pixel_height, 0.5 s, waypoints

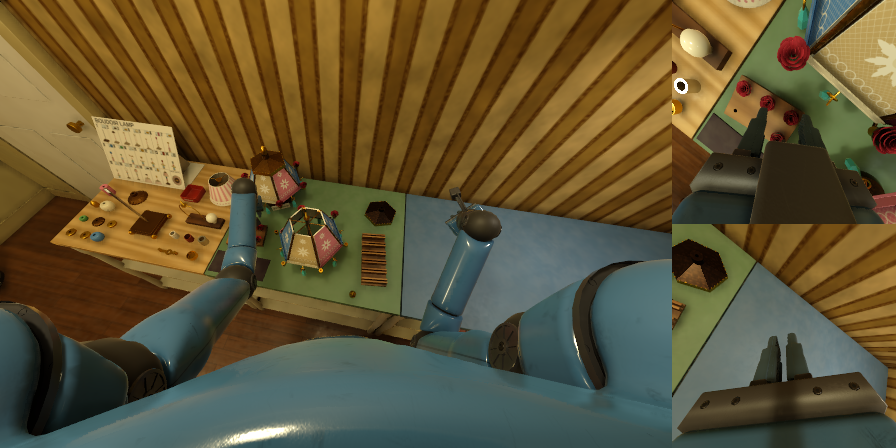R 402 609 416, 28 74 62, 75 -57 33, 13. L -349 766 534, -23 95 21, 94 16 31, 46. Base. Camera 884, 0 84 54, 100 0 0

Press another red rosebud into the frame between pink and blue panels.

L244218093514435492500 B500500500
